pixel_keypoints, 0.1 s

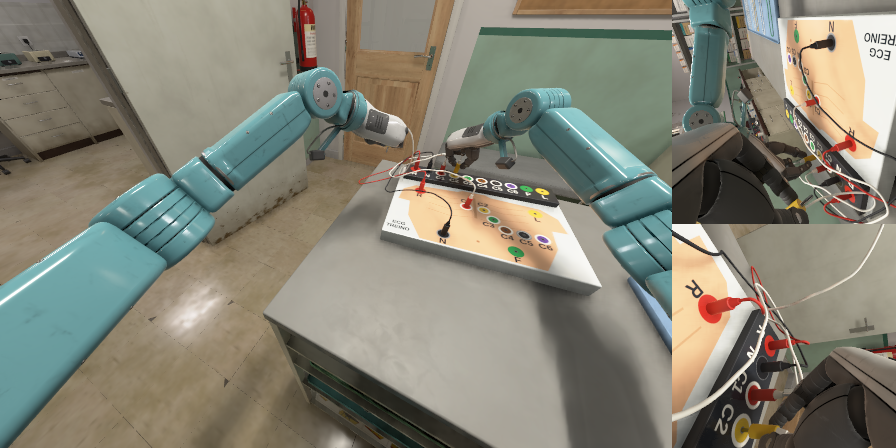R 338 -167 618, 34 37 86, -74 -45 49, 1, tips 16 35 124, 17 57 126, 7 45 63. L 120 -184 508, 30 -12 95, -93 -24 26, 0, tips 16 -36 124, 16 -58 126, 7 -45 62. Base. Head 0 43. Camera 390, 0 -73 -68

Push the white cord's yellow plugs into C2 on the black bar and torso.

R626365508622412510618411503t502514495i502484494m500500500 L546356500549377498555379501t501490497i501510497m500500500 B500500500 E501500
